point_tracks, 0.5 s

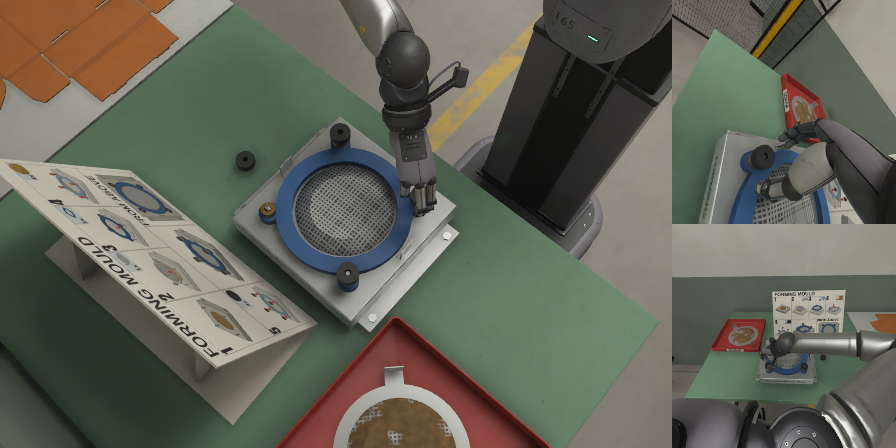R 119 -54 970, 3 39 92, 17 90 -39, 56, tips 12 5 104, 20 74 105, 5 74 105, -9 34 54. Base. Camera 991, -3 -39 -92
0: (423.9, 144.8, 0.860)
1: (410.7, 163.2, 0.985)
2: (421.9, 209.2, 0.955)
3: (0.012, 0.005, 0.104)
4: (0.020, 0.074, 0.105)
5: (0.005, 0.074, 0.105)
6: (-0.009, 0.034, 0.054)
base: (0.000, 0.000, 0.000)

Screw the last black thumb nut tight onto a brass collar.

0: (334.4, 111.6, 0.867)
1: (326.6, 135.4, 0.992)
2: (347.5, 176.8, 0.964)
3: (0.012, 0.004, 0.104)
6: (-0.009, 0.034, 0.055)
